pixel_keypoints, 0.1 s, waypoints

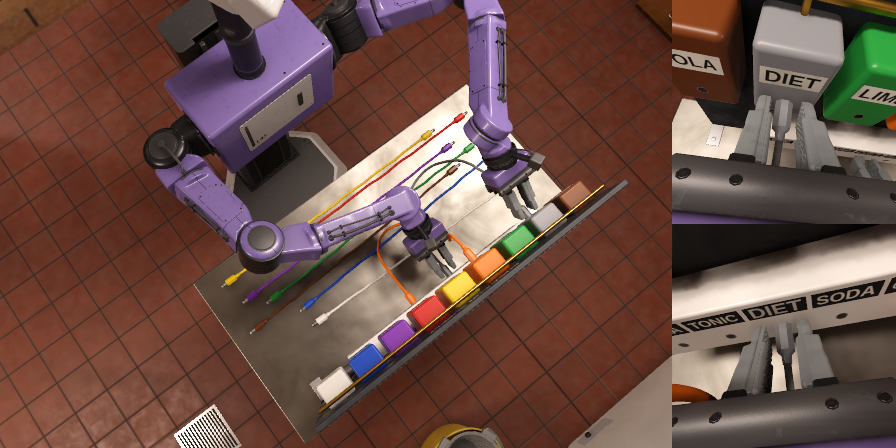R 264 106 1237, 54 73 42, -78 62 -6, 26. L 406 -34 1097, 50 76 42, -79 60 -12, 26. Base. Camera 1345, -1 -21 -98

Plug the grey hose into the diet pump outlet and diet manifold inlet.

R578493478608540480594557480 L661387485673465487690446487 B501500500
